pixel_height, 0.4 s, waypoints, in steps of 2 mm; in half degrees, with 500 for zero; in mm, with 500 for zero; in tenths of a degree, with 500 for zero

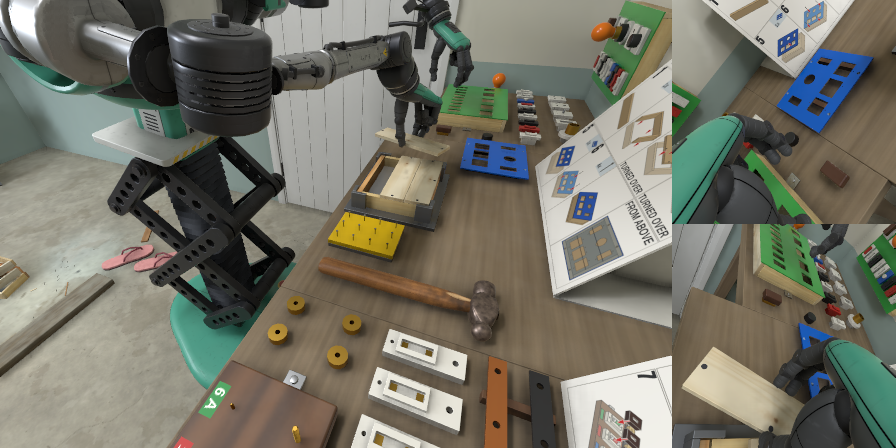R 166 299 694, 6 100 3, 74 -6 67, 43, tips 15 15 124, 23 73 126, 6 74 125, -10 41 59, -22 40 54. L 299 241 937, 0 100 0, -70 0 72, 58, tips 15 -10 124, 24 -84 126, 7 -83 125, -10 -40 66, -21 -39 59. Base. Camera 1185, -1 62 78, 100 2 0

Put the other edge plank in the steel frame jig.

R400141444502552495485t500506499i500497500m500497499r500500500l500500500 L445078472500500500501t500501500i500501500m500501500r500500500l500500500 B500500500
